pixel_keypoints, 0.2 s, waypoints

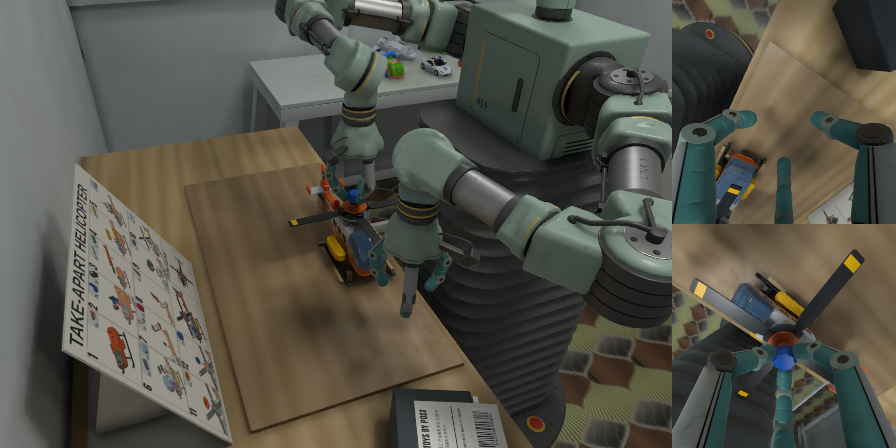R 37 -60 986, -2 81 58, -48 -52 71, 23, tips 0 -19 146, 18 10 146, -17 10 145. L 113 107 821, -2 81 58, -13 58 -81, 70, tips 0 43 145, 37 -21 145, -37 -22 145. Base. Camera 686, 2 -81 -58

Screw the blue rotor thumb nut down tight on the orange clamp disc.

R521368501518458505519447497t500505498i492497497m506495497 L577508501568630498569570503t500500500i499500500m500500500 B500500500
